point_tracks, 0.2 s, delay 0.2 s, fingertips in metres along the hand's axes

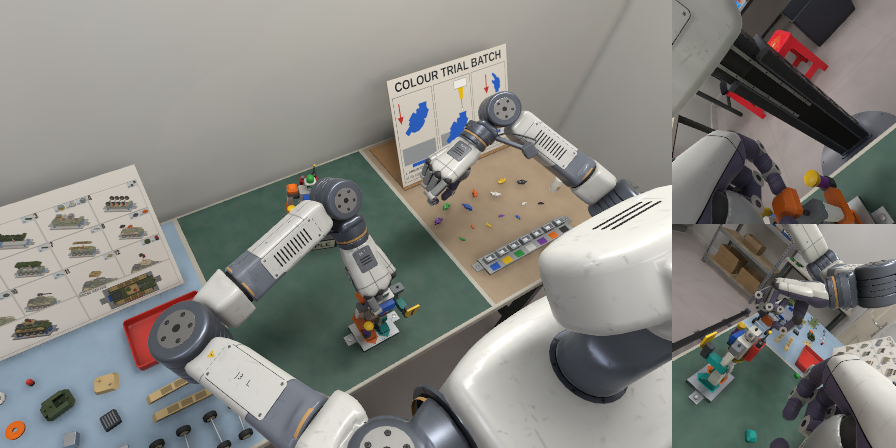R 217 -47 977, -24 72 65, -72 31 -62, 7, tips 18 31 106, 18 63 108, 7 43 74, -10 40 66, -22 39 60. L 57 142 882, 9 54 83, -51 -69 51, 10, tips 18 -29 107, 19 -64 108, 6 -44 63, -10 -43 56, -22 -42 51. Base. Camera 960, 5 -61 -79
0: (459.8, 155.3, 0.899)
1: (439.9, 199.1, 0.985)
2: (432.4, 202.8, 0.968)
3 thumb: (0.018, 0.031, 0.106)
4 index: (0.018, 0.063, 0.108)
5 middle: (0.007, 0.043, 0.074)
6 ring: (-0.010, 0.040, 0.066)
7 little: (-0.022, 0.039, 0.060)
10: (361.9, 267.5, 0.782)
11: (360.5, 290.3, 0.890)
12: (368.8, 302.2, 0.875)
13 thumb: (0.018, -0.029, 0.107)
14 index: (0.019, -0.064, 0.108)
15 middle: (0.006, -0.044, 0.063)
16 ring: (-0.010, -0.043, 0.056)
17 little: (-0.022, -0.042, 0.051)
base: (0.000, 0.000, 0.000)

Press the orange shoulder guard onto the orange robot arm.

0: (459.6, 155.5, 0.898)
1: (439.8, 199.3, 0.985)
2: (432.1, 203.0, 0.967)
5 middle: (0.007, 0.044, 0.074)
6 ring: (-0.010, 0.040, 0.065)
7 little: (-0.021, 0.039, 0.060)
10: (361.8, 273.5, 0.799)
11: (362.0, 296.7, 0.904)
12: (367.4, 304.7, 0.894)
13 thumb: (0.020, -0.040, 0.102)
14 index: (0.020, -0.052, 0.102)
16 ring: (-0.011, -0.043, 0.055)
